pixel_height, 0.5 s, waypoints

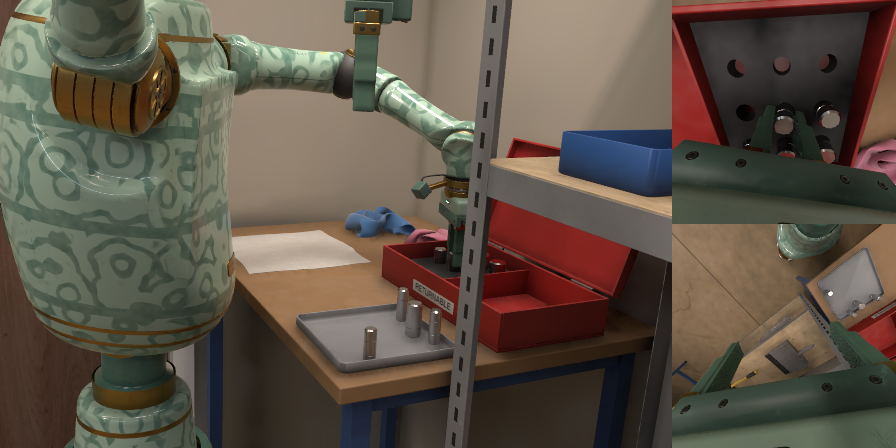R 31 60 788, 0 100 0, 2 0 100, 110. L 240 391 1302, 0 100 1, -14 -1 99, 23. Base. Camera 449, 1 25 97, 100 -5 0

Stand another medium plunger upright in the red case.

R362094389 L454261050500500500477 B500500499
